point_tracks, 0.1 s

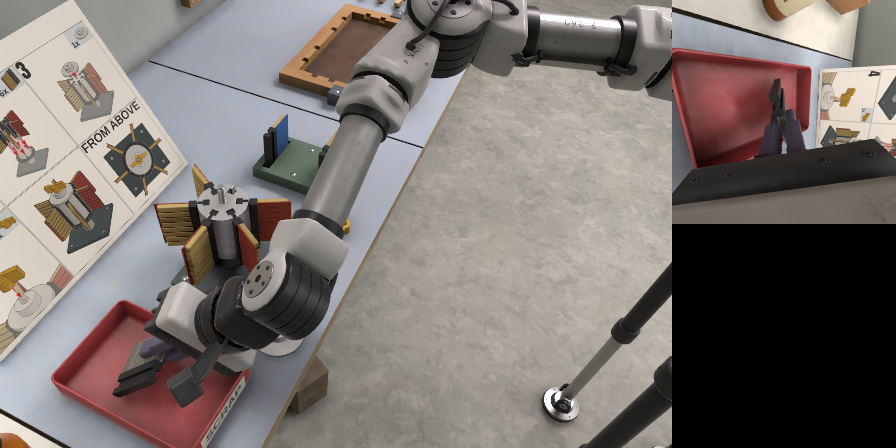R -209 148 638, -73 36 58, -67 -57 -48, 7. Camera 654, 4 -67 -74
0: (218.2, 323.6, 0.569)
1: (165.4, 355.5, 0.645)
2: (145.9, 344.7, 0.632)

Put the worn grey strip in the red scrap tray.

0: (220.9, 333.0, 0.582)
1: (166.3, 361.9, 0.656)
2: (152.3, 354.3, 0.646)
